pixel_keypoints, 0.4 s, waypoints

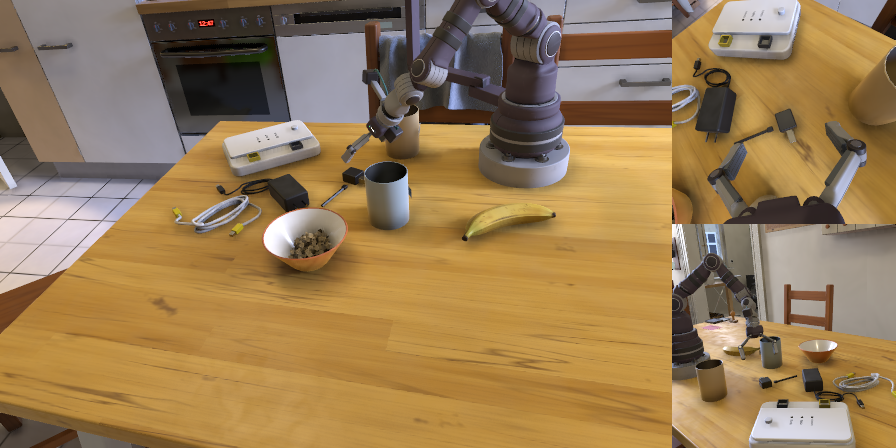R 54 -147 1000, -35 40 85, 71 -47 52, 92. Camera 553, -11 -81 -58

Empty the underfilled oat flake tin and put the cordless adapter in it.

R558339512510412502543375510
